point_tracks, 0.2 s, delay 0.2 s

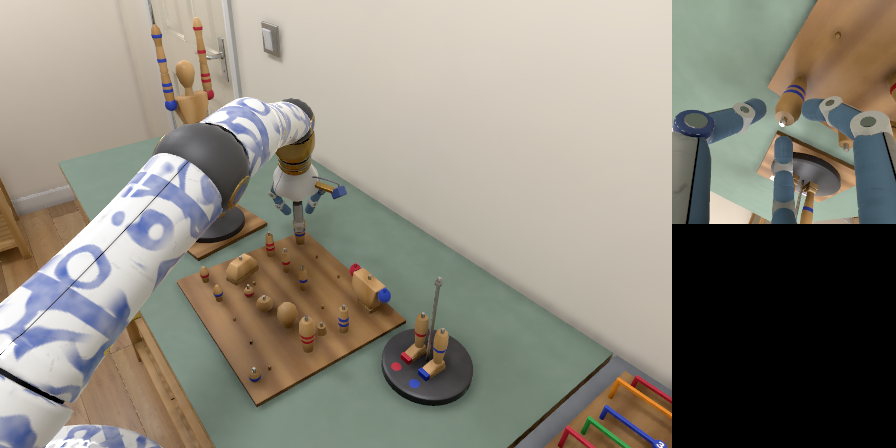R -78 -21 992, -2 59 81, -81 46 -36, 36, tips 0 -26 147, 22 13 147, -22 12 146. Base. Camera 624, -1 -83 -56
0: (294.7, 174.0, 0.895)
1: (308.5, 207.0, 1.002)
2: (286.0, 219.1, 0.982)
3: (0.000, -0.026, 0.147)
4: (0.022, 0.013, 0.147)
5: (-0.022, 0.012, 0.146)
base: (0.000, 0.000, 0.000)

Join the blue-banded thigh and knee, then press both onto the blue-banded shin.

0: (294.9, 182.3, 0.905)
1: (308.6, 214.0, 1.011)
2: (286.3, 226.1, 0.992)
5: (-0.022, 0.013, 0.146)
